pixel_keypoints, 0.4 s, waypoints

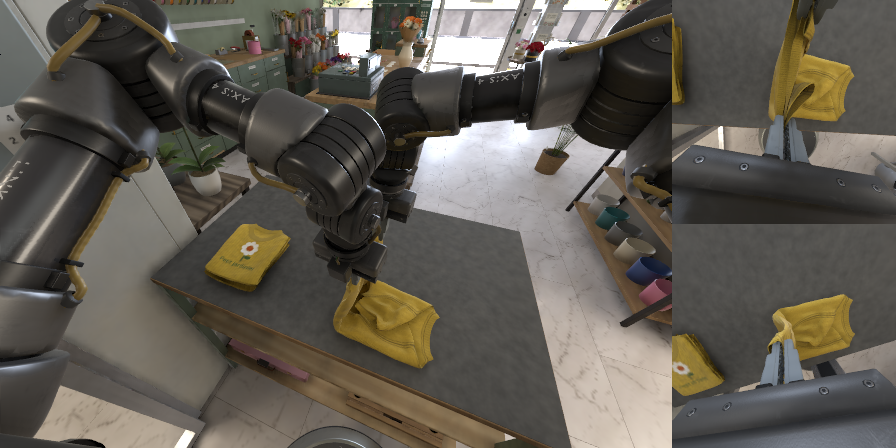R 98 21 551, 0 73 68, 87 34 -36, 4. L 32 102 466, 10 59 80, 87 34 -36, 4. Base. Camera 1398, 0 -73 -68

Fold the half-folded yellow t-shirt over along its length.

R528444510518506509529512508 L493527499506580500492572501 B500500459
